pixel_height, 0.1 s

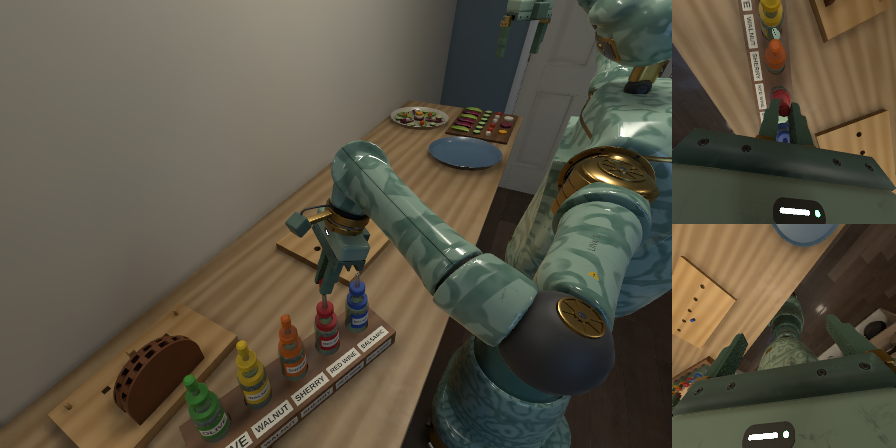R 496 191 1016, 0 100 0, 93 0 36, 110. L -30 426 390, -28 95 -10, -36 -1 93, 15. Base. Camera 653, -1 61 79, 100 2 0

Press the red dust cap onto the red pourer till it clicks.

R517050461 L323283223500500500485 B500500500
